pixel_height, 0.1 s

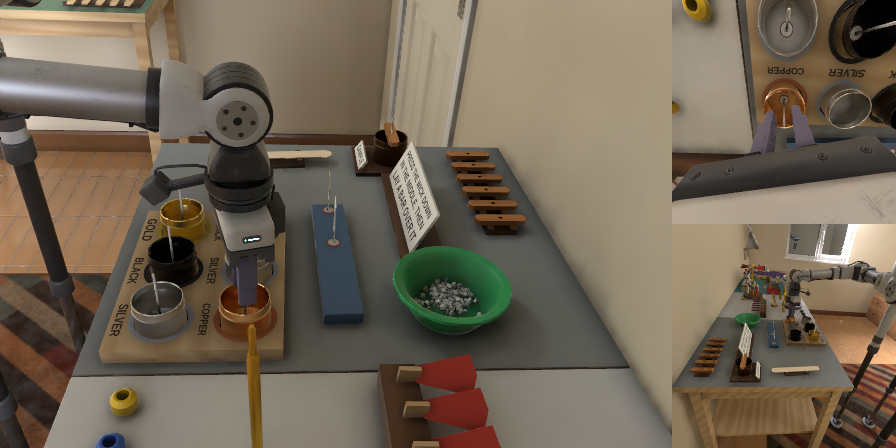R -84 455 520, 0 100 0, -32 0 95, 22. Base. Camera 529, 3 57 82, 100 -5 0

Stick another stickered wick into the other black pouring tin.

R243284075500500500500 B500500500
